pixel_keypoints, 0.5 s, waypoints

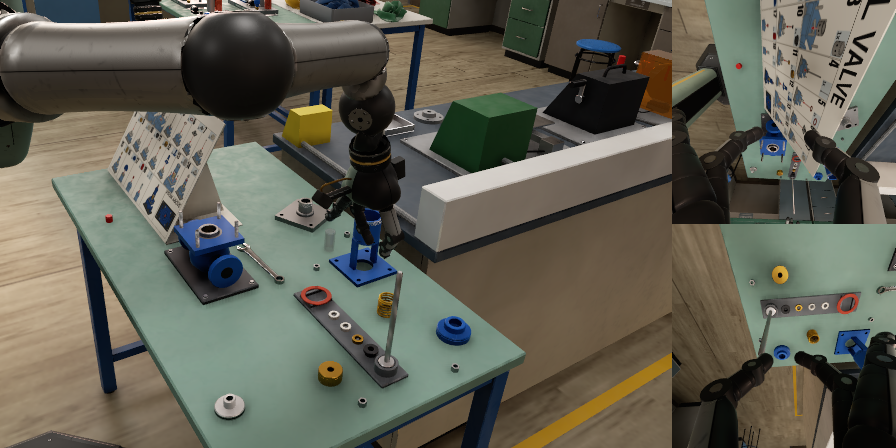R 64 28 994, 9 80 60, -55 -46 70, 24, tips 0 -22 145, 23 98 133, 0 20 147, -23 103 129. L -394 -304 1413, 8 95 31, 83 -24 51, 47, tips 0 33 145, 23 -103 129, 0 -32 147, -23 -103 129. Base. Camera 778, 7 -86 -50

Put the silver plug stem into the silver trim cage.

R562459489574566488555543492t500500500i500504496m500501500r500499500 L316214500340294501309300499t500500500i500500500m500500500r500500500 B500500500
